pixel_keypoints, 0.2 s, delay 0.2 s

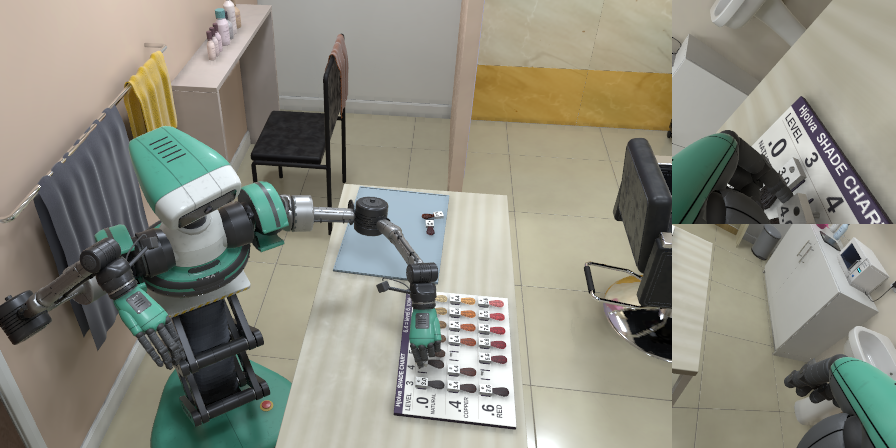R -361 246 1368, 3 80 60, 78 36 -51, 96, tips 15 -12 123, 21 106 124, 4 106 125, -13 107 122, -28 104 102. L 218 340 1686, 18 80 58, 16 -60 78, 12, tips 15 -27 124, 16 -63 125, 7 -45 63, -10 -42 56, -22 -42 51. Base. Camera 2191, -2 -79 -61

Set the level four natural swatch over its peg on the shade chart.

Rt500500500 L577650501585695498585703504t501488497i502512496m500500500r500501501l500500500 B500500500
